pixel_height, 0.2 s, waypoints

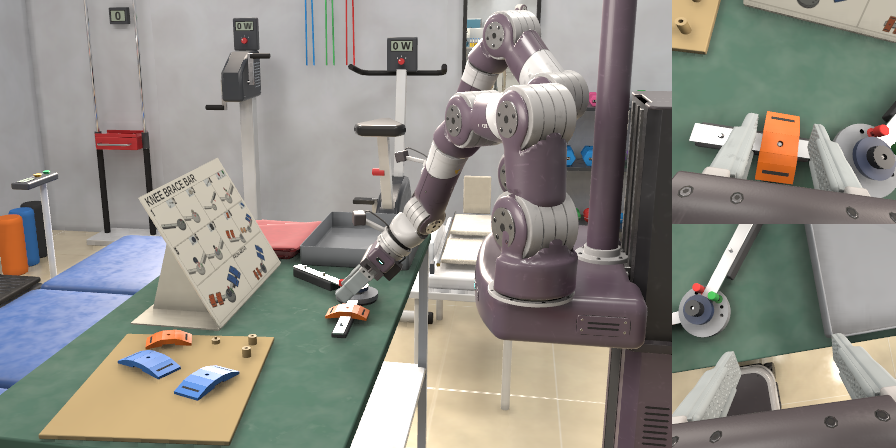R 159 481 1741, -41 90 10, 22 0 97, 94. L 13 549 1514, -67 72 14, 19 -1 98, 53. Base. Camera 614, 0 26 96, 100 2 0

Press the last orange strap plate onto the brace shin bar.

R409224133500500500500 L346282077499500501500 B501500499
